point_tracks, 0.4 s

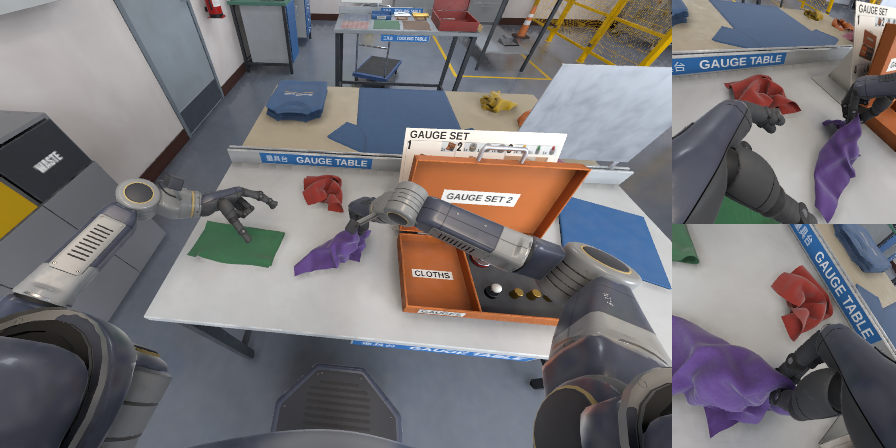R 64 16 669, 0 61 79, -49 -69 53, 0, tips 14 37 125, 25 48 125, 6 50 126, -10 43 56, -22 42 51. L -190 -10 586, 72 61 35, -35 74 -58, 96, tips 15 12 123, 23 -106 124, 6 -105 125, -10 -40 66, -21 -39 59. Base. Head 5 52. Camera 606, 0 -61 -79
0: (361.2, 199.5, 0.574)
1: (359.2, 231.0, 0.664)
2: (355.4, 226.0, 0.674)
3: (0.014, 0.037, 0.125)
4: (0.025, 0.048, 0.125)
5: (0.006, 0.050, 0.126)
6: (-0.010, 0.043, 0.056)
7: (-0.022, 0.042, 0.051)
10: (216.5, 187.3, 0.544)
11: (246.1, 236.9, 0.553)
12: (270.9, 202.9, 0.620)
13: (0.015, 0.012, 0.123)
14: (0.023, -0.106, 0.124)
15: (0.006, -0.105, 0.125)
16: (-0.010, -0.040, 0.066)
17: (-0.021, -0.039, 0.059)
base: (0.000, 0.000, 0.000)
head: (0.088, 0.908)

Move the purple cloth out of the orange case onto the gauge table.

0: (358.3, 198.8, 0.576)
1: (356.8, 230.3, 0.666)
2: (353.0, 225.4, 0.677)
3: (0.020, 0.078, 0.104)
4: (0.017, 0.030, 0.116)
5: (0.004, 0.031, 0.115)
10: (225.6, 188.2, 0.544)
11: (251.7, 237.9, 0.560)
12: (275.5, 210.2, 0.614)
13: (0.015, 0.001, 0.124)
14: (0.024, -0.091, 0.125)
15: (0.006, -0.092, 0.125)
